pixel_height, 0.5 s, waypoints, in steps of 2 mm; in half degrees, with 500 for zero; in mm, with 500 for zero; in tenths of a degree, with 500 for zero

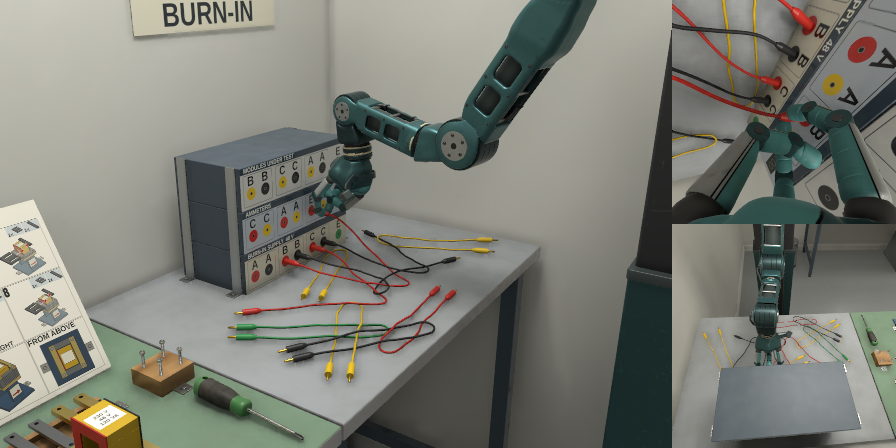R -22 468 1390, -45 84 32, -68 -55 48, 19, tips 0 29 106, 11 6 150, -10 6 149. Base. Camera 1441, 0 34 94, 100 1 0

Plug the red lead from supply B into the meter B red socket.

R324210487500500500499t500500500i479488485m521488484 B500500500
